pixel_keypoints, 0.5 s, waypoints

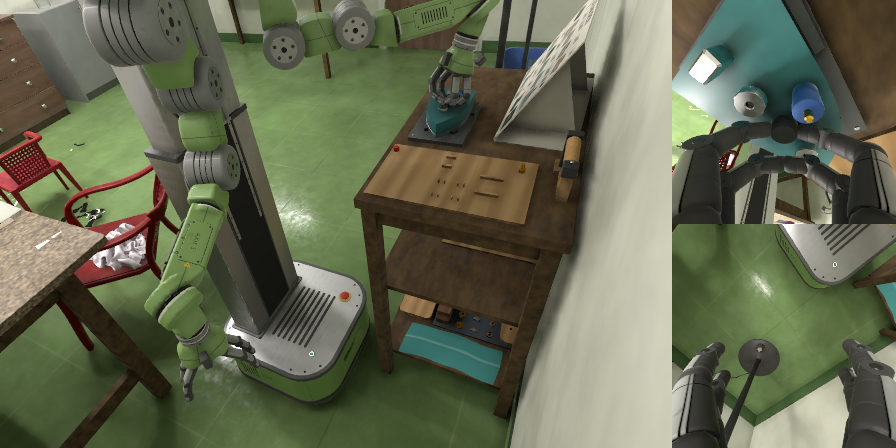R -248 319 883, 13 73 67, 89 -38 24, 126, tips 18 -74 147, 18 74 147, -18 74 147, -18 -74 147. L 293 -331 1131, -20 78 59, 41 61 -68, 20, tips 16 18 132, 18 -18 131, -18 -5 125, -18 6 126. Base. Camera 1483, -14 -73 -67

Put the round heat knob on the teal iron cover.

R364675500352743500417696500t500500500i500500500m500500500r500500500 L620253498607322502601315495t503507502i500510495m500500501r500500501 B500500501
